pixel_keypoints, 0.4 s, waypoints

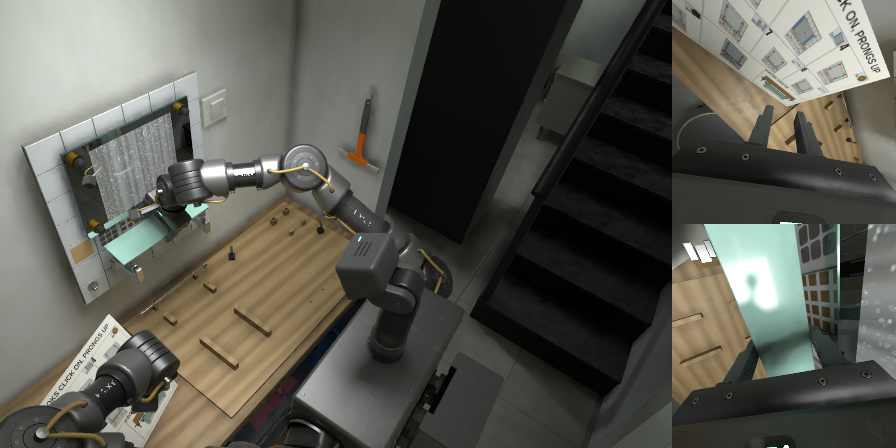R -445 5 1248, -48 40 78, -66 -75 -2, 69. L -418 355 1069, -39 40 83, -9 -92 39, 30. Base. Camera 1315, 12 -70 -70

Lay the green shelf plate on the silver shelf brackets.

R332470503331516502312483502 L311733500 B500500500
